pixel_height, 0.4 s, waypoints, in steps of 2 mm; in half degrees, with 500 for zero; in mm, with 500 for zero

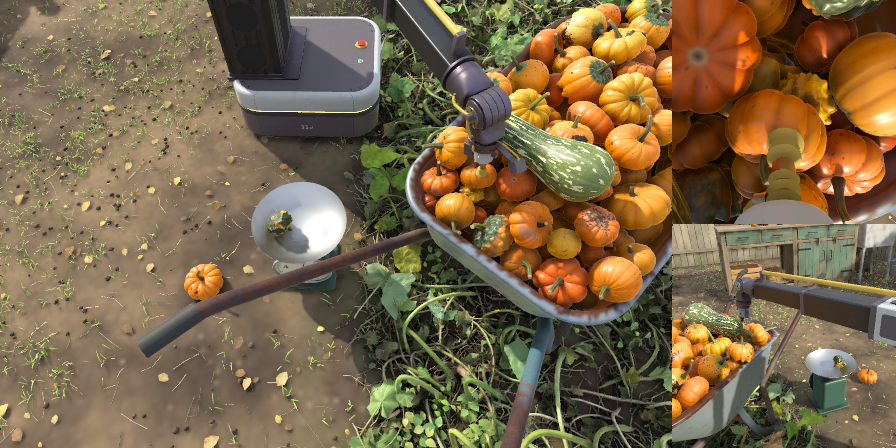R 296 808 608, 16 99 -5, -70 8 -71, 0. Camera 1393, -3 86 51, 100 4 0

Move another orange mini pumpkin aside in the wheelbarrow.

R481169298499498500540
